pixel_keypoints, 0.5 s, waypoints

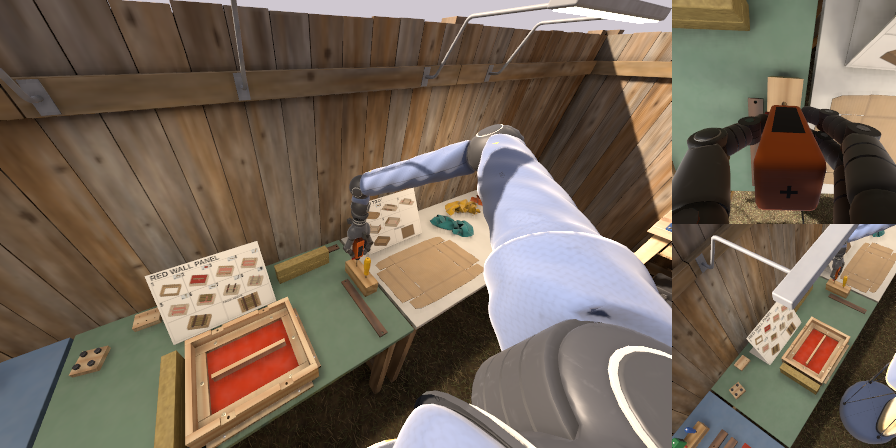R 104 135 1084, 1 79 61, 88 -30 37, 36, tips 0 -28 176, 15 30 178, -15 31 177. Base. Camera 931, 0 -80 -60

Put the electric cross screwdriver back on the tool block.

R521518514516548516523543510t500527489i500479493m500478493 B500500500
